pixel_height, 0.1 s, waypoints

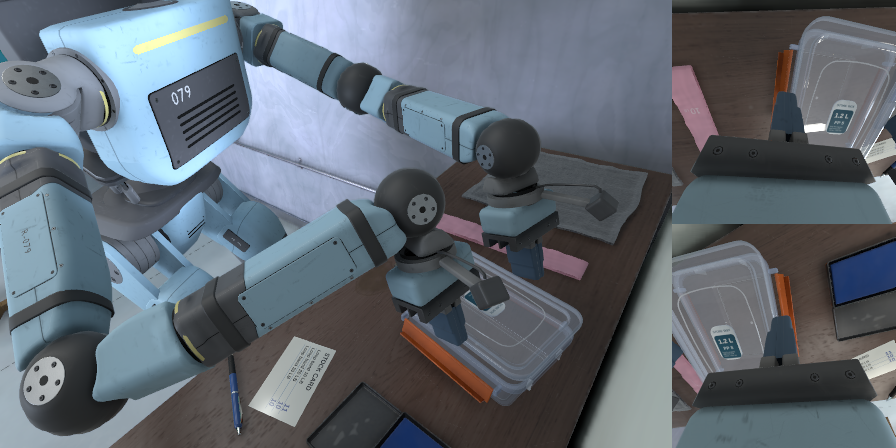R 99 405 318, 25 93 -28, -79 3 -61, 0. L 230 404 416, 18 93 -32, -82 -4 -58, 0. Camera 514, -6 58 81, 99 10 0

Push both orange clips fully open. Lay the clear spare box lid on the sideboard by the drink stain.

R450323117502499498501 L525265118498501501501
